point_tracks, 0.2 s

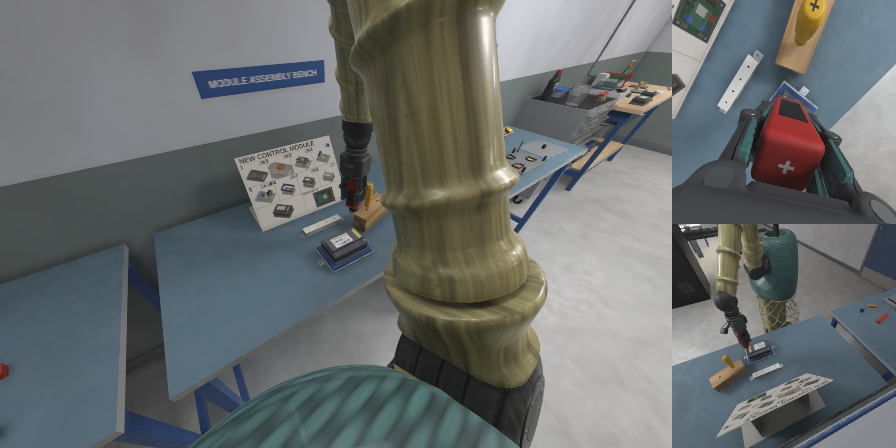R 56 -97 765, -1 73 69, 81 41 -42, 42. Base. Head -43 42. Camera 1513, 0 -74 -67
0: (354.4, 161.0, 0.682)
1: (344.3, 190.7, 0.778)
2: (359.9, 197.2, 0.752)
base: (0.000, 0.000, 0.000)
head: (-0.751, 0.734)

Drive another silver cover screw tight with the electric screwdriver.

0: (354.4, 159.1, 0.678)
1: (345.3, 189.6, 0.771)
2: (358.9, 195.2, 0.749)
head: (-0.749, 0.734)
